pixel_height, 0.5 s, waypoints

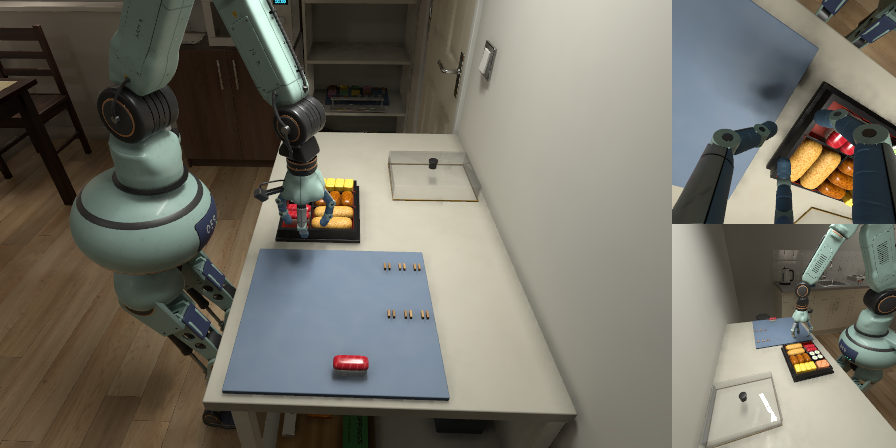R -68 567 714, -1 100 3, 5 -3 100, 56, tips 0 -18 147, 40 23 146, -38 22 147. Base. Camera 641, 0 62 79, 100 0 0

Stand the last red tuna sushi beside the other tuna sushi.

R328287073498498500501t500500499i500500500m500500501 B500500500
